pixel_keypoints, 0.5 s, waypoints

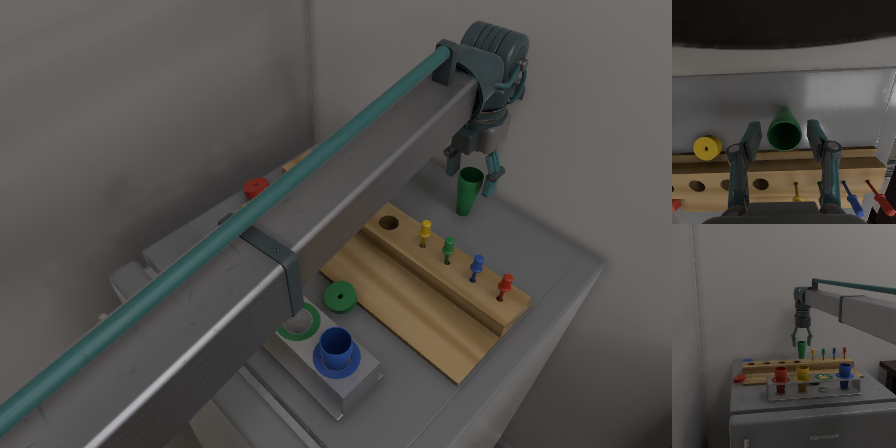R 220 -76 841, 8 62 78, 70 52 -49, 58. Camera 652, -1 -68 -74

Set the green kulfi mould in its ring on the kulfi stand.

R643343500619417494647441507
